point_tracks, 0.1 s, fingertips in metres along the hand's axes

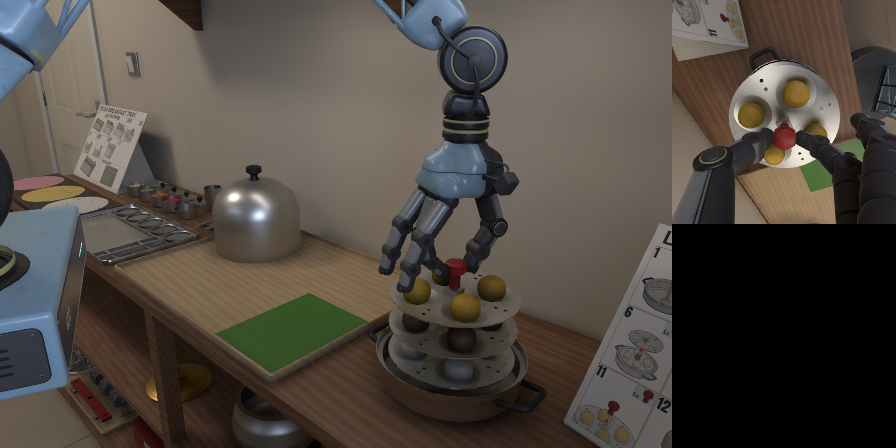R 173 53 755, 1 94 34, -94 12 -31, 25, tips 0 -25 176, 30 95 176, 0 24 178, -30 95 176. Camera 1328, -1 -94 -34
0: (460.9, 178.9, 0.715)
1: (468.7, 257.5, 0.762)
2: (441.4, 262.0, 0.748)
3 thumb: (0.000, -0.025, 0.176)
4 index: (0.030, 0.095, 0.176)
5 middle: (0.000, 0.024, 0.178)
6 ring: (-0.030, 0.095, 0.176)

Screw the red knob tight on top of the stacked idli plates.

0: (460.9, 178.3, 0.715)
1: (464.5, 257.5, 0.760)
2: (445.8, 260.8, 0.750)
3 thumb: (0.000, -0.022, 0.175)
4 index: (0.030, 0.096, 0.176)
5 middle: (0.000, 0.020, 0.177)
